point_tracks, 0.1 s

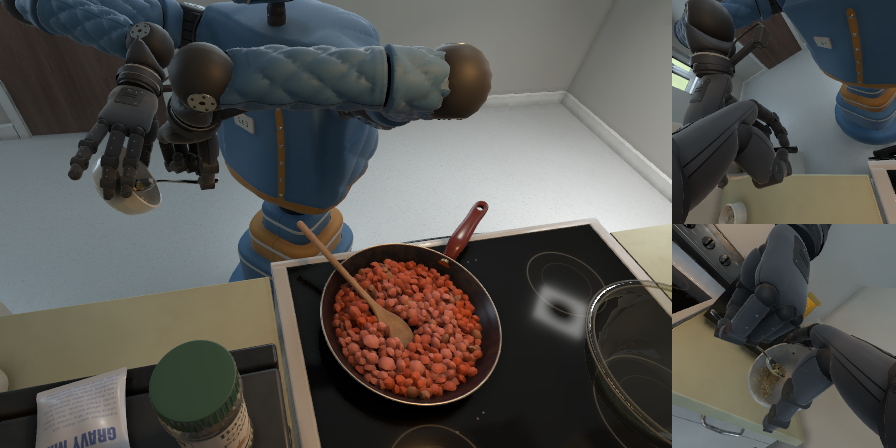R -310 -69 622, -20 93 30, 12 33 -94, 96, tips 11 -14 120, 30 110 121, 6 107 127, -22 144 97. L -210 -65 638, -5 80 60, 64 49 -59, 0, tips 16 -36 108, 24 -51 109, 6 -44 69, -13 -41 62. Camera 644, 8 -68 -73
0: (136.3, 97.0, 0.586)
1: (144.0, 169.8, 0.677)
2: (117.3, 186.8, 0.568)
3: (0.011, -0.014, 0.120)
4: (0.030, 0.110, 0.121)
5: (0.006, 0.107, 0.127)
6: (-0.022, 0.144, 0.097)
10: (187.8, 107.6, 0.566)
11: (203.7, 184.5, 0.632)
12: (198.0, 179.0, 0.644)
13: (0.016, -0.036, 0.108)
14: (0.024, -0.051, 0.109)
15: (0.006, -0.044, 0.069)
16: (-0.013, -0.041, 0.062)

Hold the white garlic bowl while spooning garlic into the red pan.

0: (136.3, 96.6, 0.586)
1: (143.4, 169.7, 0.674)
2: (117.9, 186.0, 0.570)
3: (0.012, 0.003, 0.125)
4: (0.028, 0.098, 0.125)
5: (0.006, 0.094, 0.128)
10: (199.0, 107.1, 0.568)
11: (211.7, 182.2, 0.639)
12: (205.5, 176.3, 0.650)
13: (0.018, -0.041, 0.106)
14: (0.024, -0.047, 0.107)
16: (-0.013, -0.041, 0.061)
